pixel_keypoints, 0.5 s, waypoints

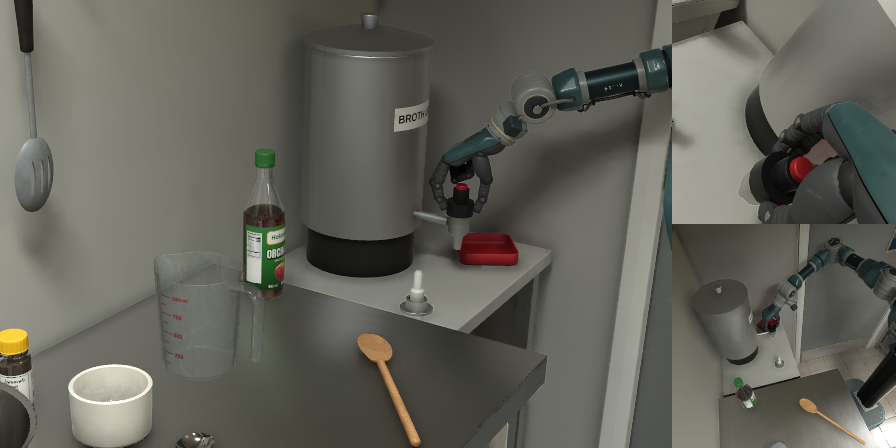R 217 -36 1942, -4 94 34, -96 -13 25, 42, tips 14 19 124, 24 75 126, 6 76 126, -10 42 56, -22 42 50. Base. Camera 776, 3 -94 -35

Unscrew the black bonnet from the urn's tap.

R628368500637477491610459510t501496500i499505500m500505500r500500500l500500500 B500500500
